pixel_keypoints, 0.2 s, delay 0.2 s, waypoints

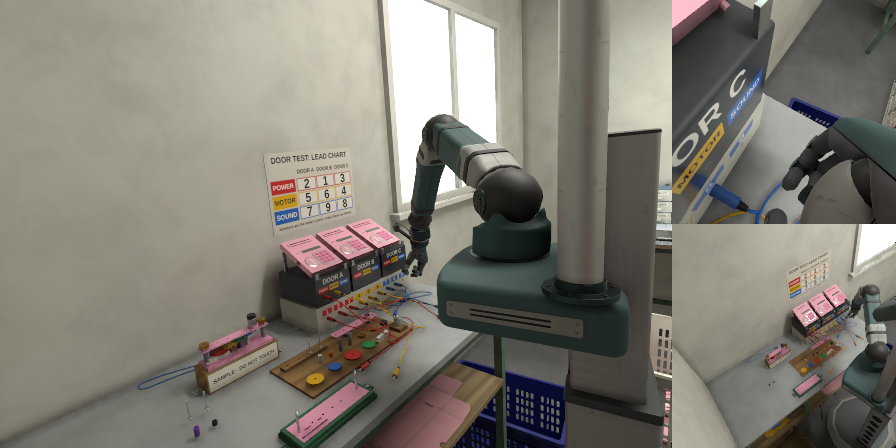R 269 197 1333, -43 90 5, 69 29 66, 11, tips 18 28 106, 18 65 107, 6 44 74. Camera 527, -10 -98 -18

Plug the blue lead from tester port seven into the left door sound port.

R587532495570575492577578497t499496500i499505500m500500500
